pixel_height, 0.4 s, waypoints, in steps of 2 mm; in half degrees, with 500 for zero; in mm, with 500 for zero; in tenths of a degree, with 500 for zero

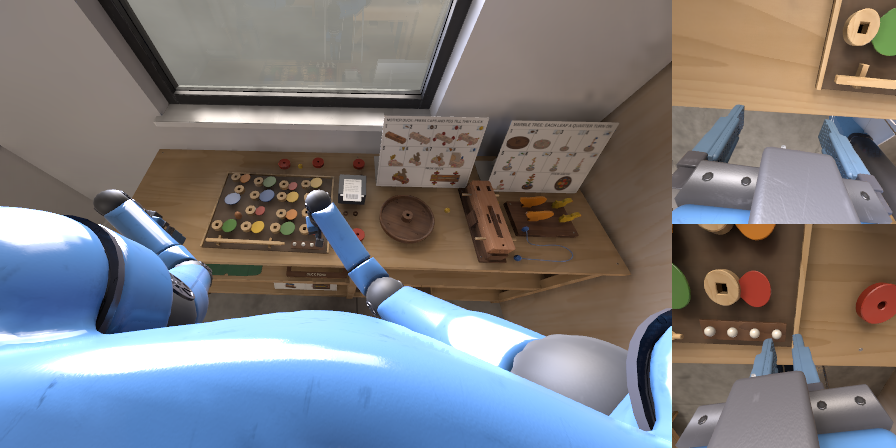R -51 771 367, 1 100 -1, 98 0 19, 23. L -605 732 340, 0 100 0, 99 0 -15, 94. Base. Camera 1650, 0 88 48, 100 0 0

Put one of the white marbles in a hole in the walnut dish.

R319238431500498501500 L167237459
